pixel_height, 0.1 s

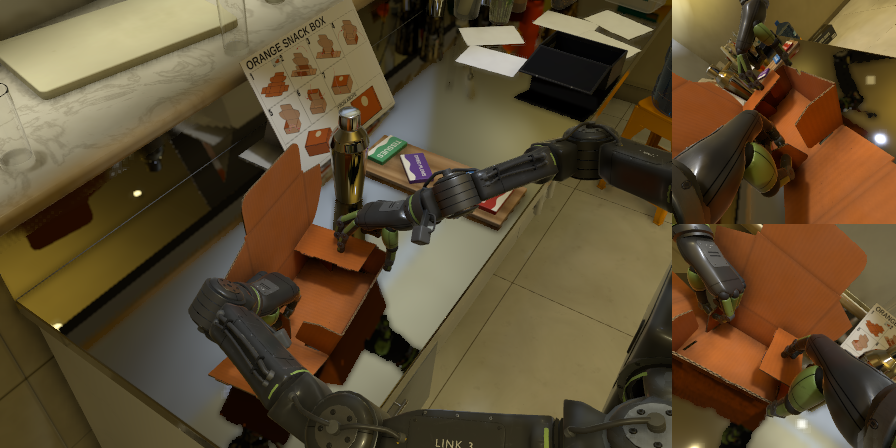R 45 821 819, -23 97 0, -88 -21 42, 79, tips 11 1 125, 22 91 126, 4 100 124, -10 40 60, -21 40 55. L -102 870 707, 1 98 21, -59 17 -79, 0, tips 17 -33 108, 20 -48 107, 6 -46 60, -10 -43 56, -22 -42 51. Base. Camera 911, -1 67 74, 100 1 0

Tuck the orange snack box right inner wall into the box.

R363261076497498495486t504504501i502503500m502496502r500500499l500501499 L285329017499501496500t502478486i503514488m500501503r500500500l501501501 B500500500
